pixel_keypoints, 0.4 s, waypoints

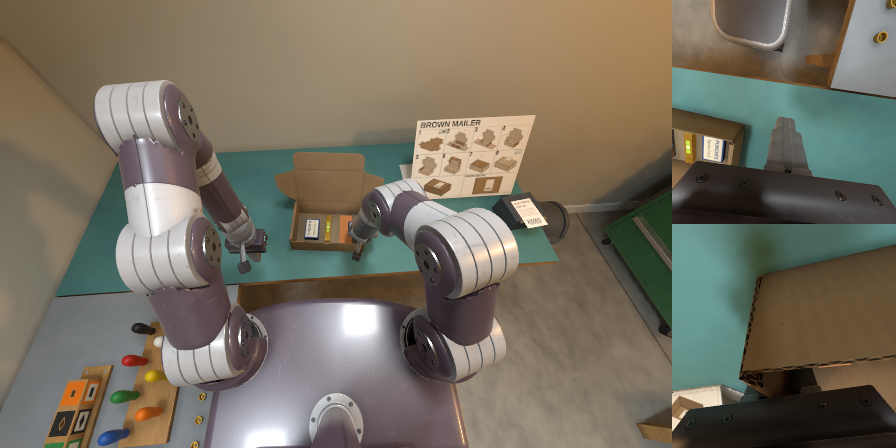R 98 18 959, 10 1 99, -99 -4 10, 19. L -233 94 770, 0 50 86, -100 3 -2, 0. Base. Head -2 60. Camera 1625, 0 -51 -86

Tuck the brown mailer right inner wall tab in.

R526511515530509513522510513 L408518500417546500424546500 B500500500 E500499
